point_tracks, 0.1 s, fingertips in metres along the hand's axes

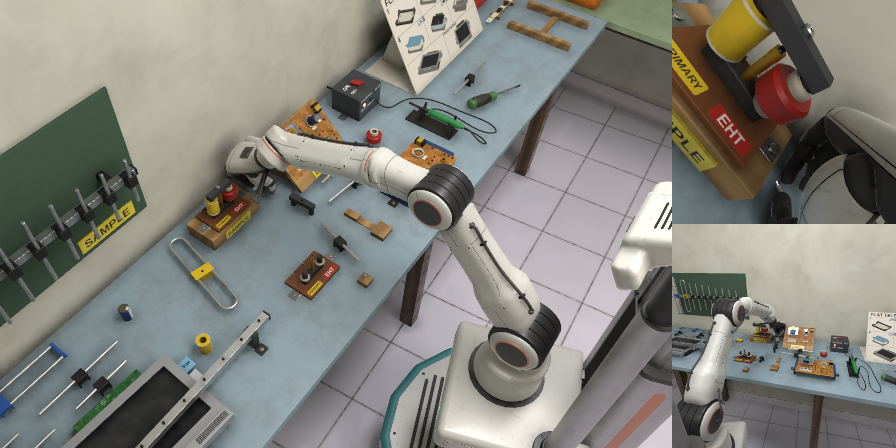R -206 -100 1692, 19 38 90, -87 -36 33, 2, tips 25 50 155, 26 84 156, 9 61 105, -14 57 94, -31 56 85. Base. Camera 1257, 1 -63 -78
0: (243.1, 164.4, 1.584)
1: (260.8, 186.9, 1.689)
2: (253.9, 184.1, 1.696)
3 thumb: (0.025, 0.050, 0.155)
4 index: (0.026, 0.084, 0.156)
5 middle: (0.009, 0.061, 0.105)
6 ring: (-0.014, 0.057, 0.094)
7 little: (-0.031, 0.056, 0.085)
base: (0.000, 0.000, 0.000)

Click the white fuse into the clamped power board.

0: (243.6, 165.5, 1.586)
1: (261.3, 187.9, 1.691)
2: (255.0, 185.4, 1.698)
3 thumb: (0.025, 0.052, 0.155)
4 index: (0.026, 0.080, 0.157)
7 little: (-0.030, 0.056, 0.085)
